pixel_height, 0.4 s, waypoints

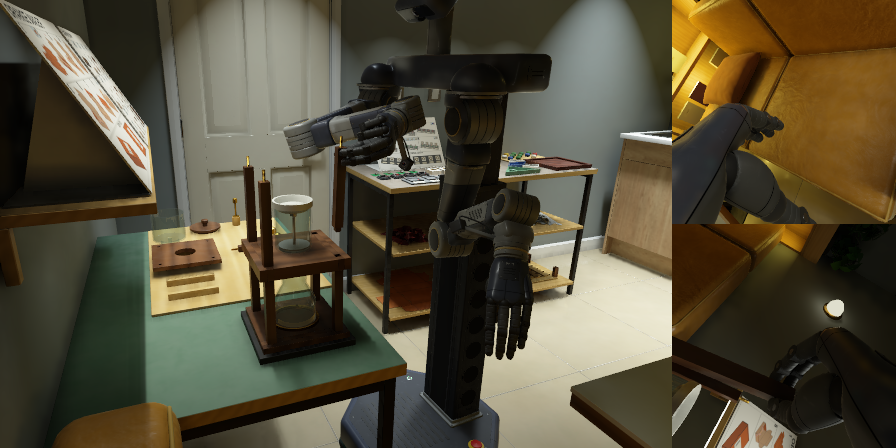R 17 160 896, -91 22 -35, 36 0 -93, 12, tips 15 33 125, 25 60 126, 6 61 125, -10 43 56, -22 42 51. L 291 461 760, 0 100 0, 32 0 95, 96, tips 15 12 123, 21 -106 124, 4 -106 125, -13 -107 122, -28 -104 102. Base. Camera 547, 0 32 95, 100 0 0

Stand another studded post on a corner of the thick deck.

R342170363500499499488t504524491i497486495m499490496r500499500l501499501 L493332086500500500500 B500500500
